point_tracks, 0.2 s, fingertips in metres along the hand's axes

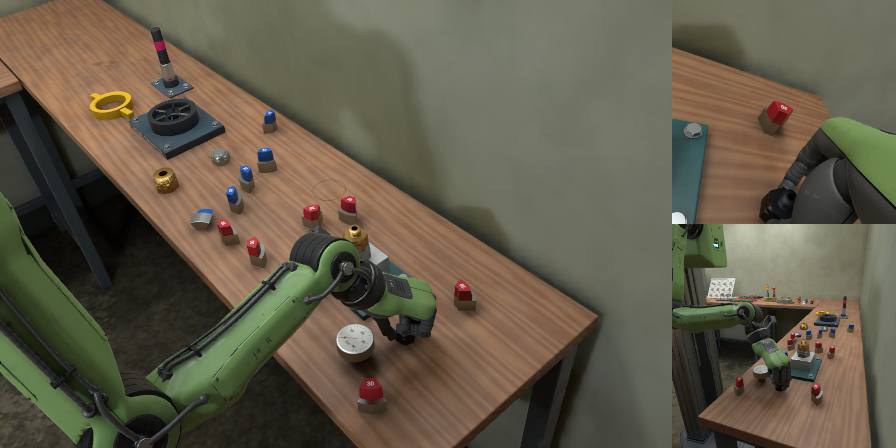R 102 156 904, 8 71 70, 98 -17 6, 13, tips 15 27 124, 15 66 125, 7 44 69, -10 40 61. Camera 1598, -9 -74 -66
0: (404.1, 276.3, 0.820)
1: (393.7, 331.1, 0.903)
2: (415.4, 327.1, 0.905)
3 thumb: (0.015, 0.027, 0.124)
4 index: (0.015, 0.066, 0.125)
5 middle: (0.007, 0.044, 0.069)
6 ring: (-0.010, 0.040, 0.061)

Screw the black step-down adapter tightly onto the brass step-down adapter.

0: (404.1, 259.0, 0.799)
1: (397.8, 315.6, 0.883)
2: (411.5, 313.6, 0.884)
3 thumb: (0.016, 0.041, 0.120)
4 index: (0.017, 0.052, 0.121)
5 middle: (0.007, 0.043, 0.067)
6 ring: (-0.010, 0.041, 0.058)
